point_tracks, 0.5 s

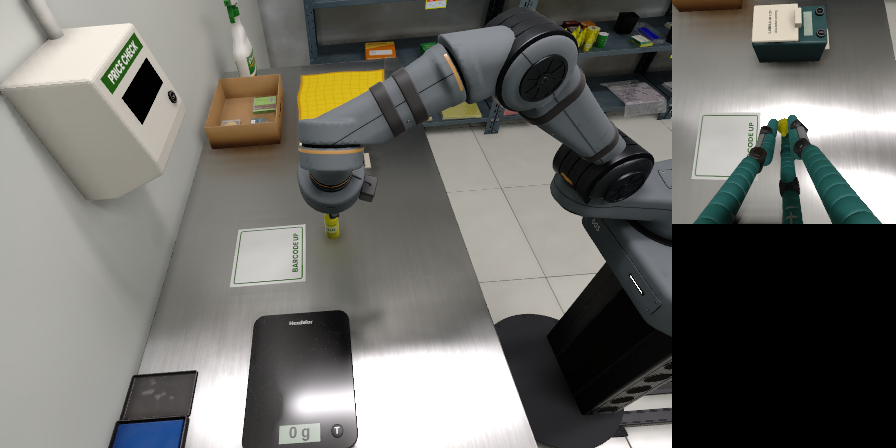R -11 -35 750, -2 21 98, 70 -70 16, 18. Base. Camera 632, -6 -66 -75
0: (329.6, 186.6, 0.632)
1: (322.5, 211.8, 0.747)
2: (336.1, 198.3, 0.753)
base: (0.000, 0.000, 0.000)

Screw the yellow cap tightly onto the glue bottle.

0: (325.7, 163.1, 0.653)
1: (325.4, 205.8, 0.752)
2: (332.5, 199.7, 0.759)
